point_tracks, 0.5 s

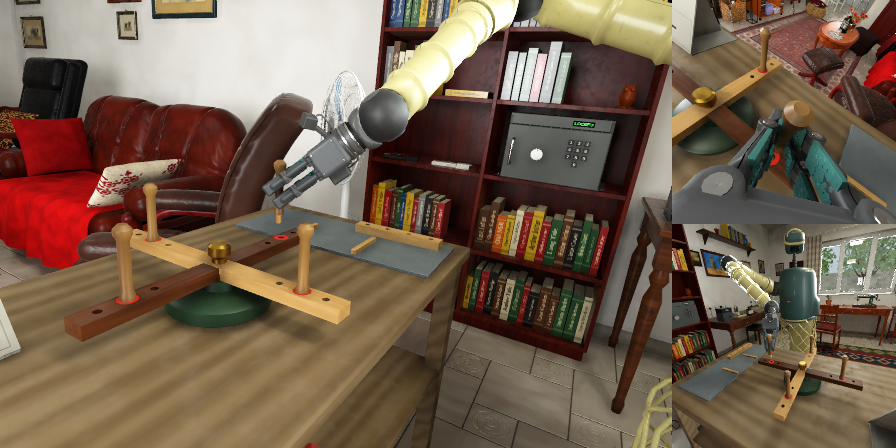R -104 -60 787, -80 54 26, 11 -29 95, 14. Base. Camera 1124, 7 -95 -30
0: (330.5, 152.7, 0.757)
1: (276.5, 192.7, 0.771)
2: (280.7, 188.7, 0.803)
base: (0.000, 0.000, 0.000)

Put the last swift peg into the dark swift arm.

0: (326.9, 155.9, 0.750)
1: (273.2, 195.1, 0.771)
2: (275.8, 192.6, 0.790)
